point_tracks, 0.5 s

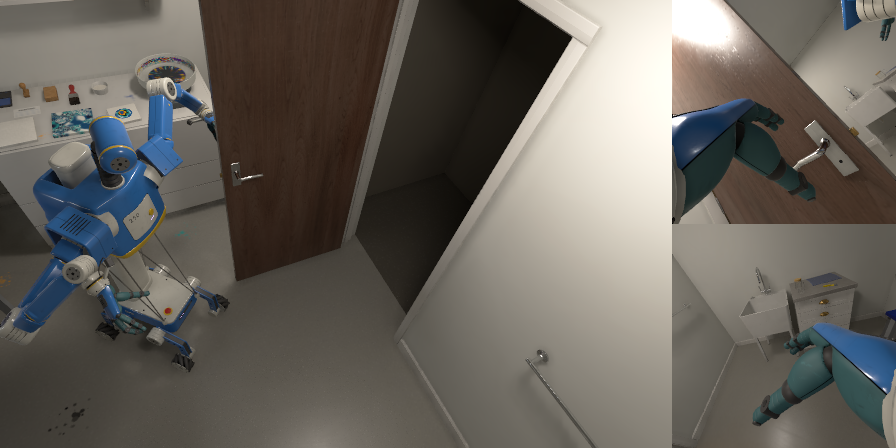R -607 275 1282, 70 29 65, 11 86 -50, 96, tips 15 -12 123, 21 106 124, 4 106 125. L -565 -423 2003, 45 88 16, -51 11 86, 96, tips 15 12 123, 21 -106 124, 4 -106 126. Base. Camera 2451, 13 -61 -78
0: (101.9, 304.0, 1.204)
1: (144.9, 292.8, 1.311)
2: (140.4, 328.3, 1.253)
3: (0.015, -0.012, 0.123)
4: (0.021, 0.106, 0.124)
5: (0.004, 0.106, 0.125)
10: (208.3, 114.7, 1.984)
11: (217.3, 140.4, 2.052)
12: (223.5, 133.7, 1.953)
13: (0.015, 0.012, 0.123)
14: (0.021, -0.106, 0.124)
15: (0.004, -0.106, 0.126)
base: (0.000, 0.000, 0.000)

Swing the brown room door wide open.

0: (102.0, 304.0, 1.204)
1: (145.1, 292.8, 1.311)
2: (140.5, 328.2, 1.253)
10: (194.3, 110.7, 1.963)
11: (205.5, 136.0, 2.037)
12: (213.2, 128.1, 1.944)
13: (0.016, 0.011, 0.123)
14: (0.021, -0.106, 0.125)
